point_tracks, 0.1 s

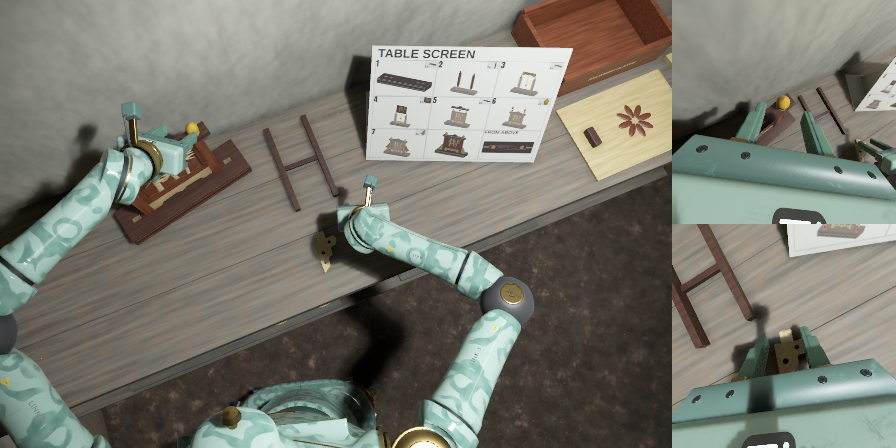R 55 -39 1214, -3 -25 97, 100 -9 1, 45. L -305 -171 989, 18 -47 87, 97 25 -6, 50. Base. Camera 1212, 0 -26 -96
0: (362.8, 218.4, 1.098)
1: (344.7, 207.5, 1.214)
2: (372.0, 205.0, 1.215)
10: (145.2, 156.3, 0.885)
11: (193.5, 138.3, 0.986)
12: (159.1, 129.8, 0.991)
base: (0.000, 0.000, 0.000)

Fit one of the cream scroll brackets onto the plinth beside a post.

0: (362.4, 218.4, 1.119)
1: (344.7, 207.6, 1.235)
2: (371.5, 205.2, 1.236)
10: (145.1, 156.3, 0.884)
11: (193.4, 138.4, 0.986)
12: (159.1, 129.8, 0.991)
